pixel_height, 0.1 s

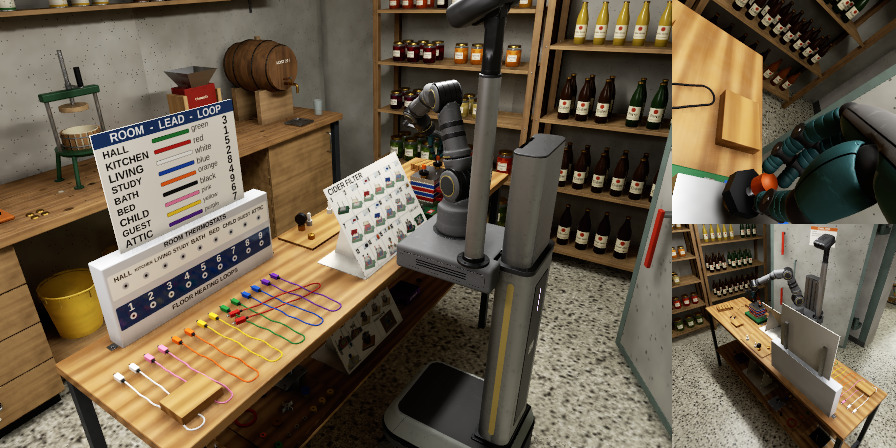R 367 624 1868, 4 100 2, 92 -5 40, 13, tips 12 28 105, 21 53 106, 4 54 106. Base. Camera 823, -2 44 90, 100 4 0

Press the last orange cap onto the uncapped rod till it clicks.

R424150220500500500511t500491499i499508499m500506498 B500500500
